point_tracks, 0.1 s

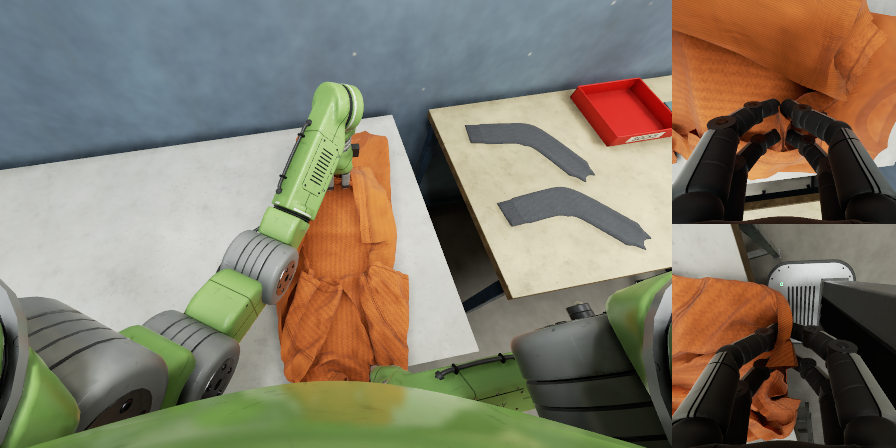R 97 343 650, 0 38 93, 0 93 -38, 0, tips 19 -6 148, 18 9 148, -18 9 149, -18 -8 148. L 1 -113 787, -1 38 93, -8 -92 38, 0, tips 19 4 147, 18 -11 147, -18 -10 148, -18 8 148. Base. Head 0 63. Camera 773, 0 -45 -89
0: (390.4, 394.2, 0.539)
1: (380.8, 381.2, 0.654)
2: (381.4, 391.9, 0.646)
3: (0.019, -0.006, 0.148)
4: (0.018, 0.009, 0.148)
5: (-0.018, 0.009, 0.149)
6: (-0.018, -0.008, 0.148)
10: (335.6, 150.4, 0.676)
11: (334.9, 175.0, 0.791)
12: (335.6, 181.9, 0.783)
13: (0.019, 0.004, 0.147)
14: (0.018, -0.011, 0.147)
15: (-0.018, -0.010, 0.148)
16: (-0.018, 0.008, 0.148)
base: (0.000, 0.000, 0.000)
head: (-0.001, 1.101)

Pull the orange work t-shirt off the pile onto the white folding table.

0: (390.2, 394.3, 0.539)
1: (380.8, 381.1, 0.654)
2: (381.3, 392.1, 0.646)
3: (0.019, 0.016, 0.137)
4: (0.018, -0.019, 0.132)
5: (-0.018, -0.020, 0.133)
6: (-0.018, 0.021, 0.132)
10: (336.5, 145.4, 0.678)
11: (335.6, 168.9, 0.795)
12: (336.3, 175.8, 0.788)
13: (0.019, -0.014, 0.137)
14: (0.018, 0.014, 0.134)
15: (-0.018, 0.019, 0.132)
16: (-0.018, -0.021, 0.133)
